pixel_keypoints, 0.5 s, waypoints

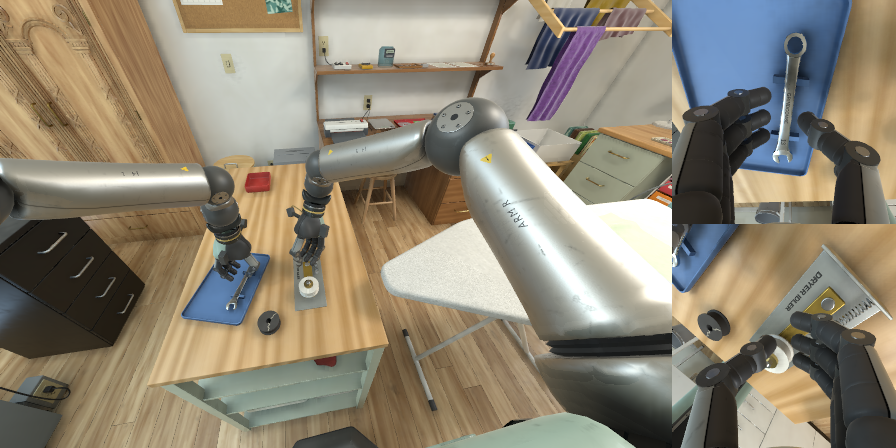R -95 103 673, -23 89 39, 56 -21 80, 13, tips 0 -16 145, 23 15 147, 0 14 146, -23 15 147. L -278 139 670, -8 74 67, 99 14 -3, 25, tips 0 23 145, 23 -21 146, 0 -21 147, -23 -21 147. Base. Head -11 42. Camera 606, 0 -75 -67

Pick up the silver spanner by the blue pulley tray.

R474496500462554495472547505t500500500i500500500m500500500r500501500 L397544523415585520397581520t500501500i500500500m500500500r500500500 B500500500
